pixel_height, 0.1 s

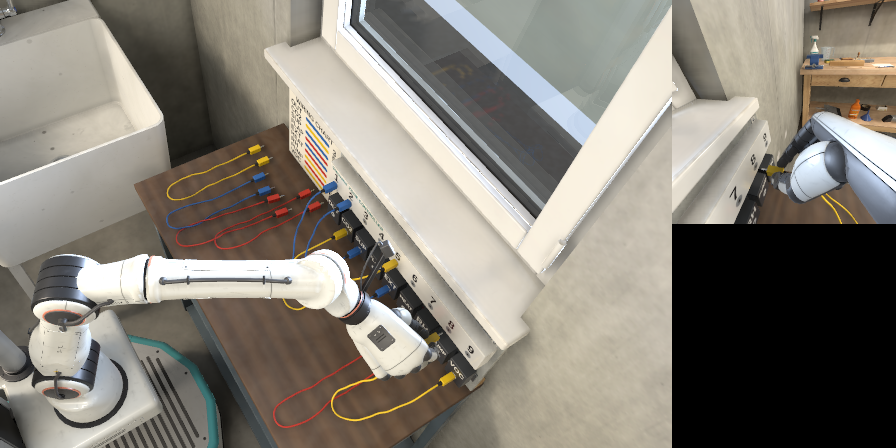R 246 1055 436, 52 79 31, 50 0 -87, 0, tips 23 51 177, 23 81 178, 9 64 89, -14 61 79, -31 59 72. Base. Camera 1248, 5 83 55, 100 -7 0

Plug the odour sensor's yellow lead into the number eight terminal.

R426340194500500499499t502523492i503478492m500500500r499500500l501499501 B500500500
